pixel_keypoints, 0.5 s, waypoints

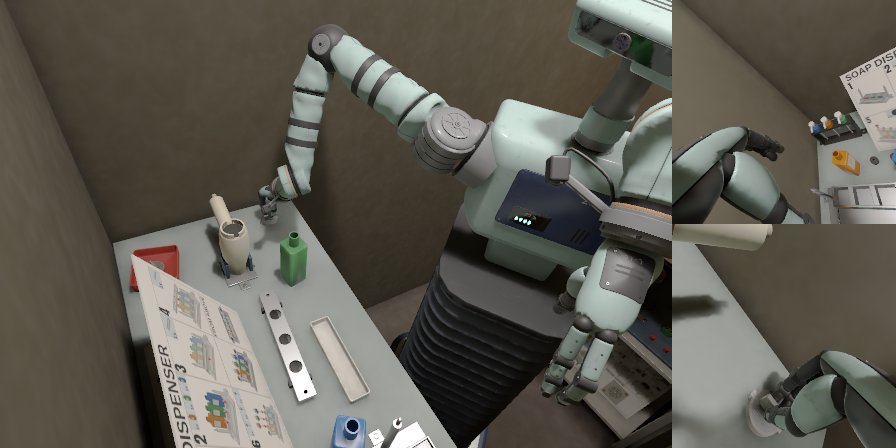R -182 -26 1074, -9 72 69, -62 -58 52, 1, tips 13 31 104, 18 46 105, 4 44 105. L 215 117 383, -9 72 69, 43 -60 68, 81, tips 13 10 103, 18 -89 104, 3 -89 105. Base. Camera 767, 9 -72 -69

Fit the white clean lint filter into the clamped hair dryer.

R431418482434475485431471481t501515494i499490496m500493497 L796558500 B500500500
